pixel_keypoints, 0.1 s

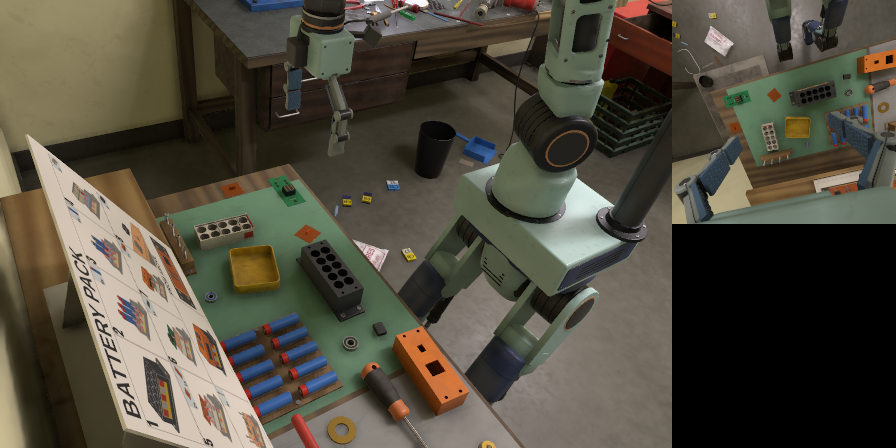R -39 -160 934, -10 74 67, 51 62 -60, 138. Base. Camera 795, 11 -74 -67

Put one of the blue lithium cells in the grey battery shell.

R483260500456324500501395500 B514497504
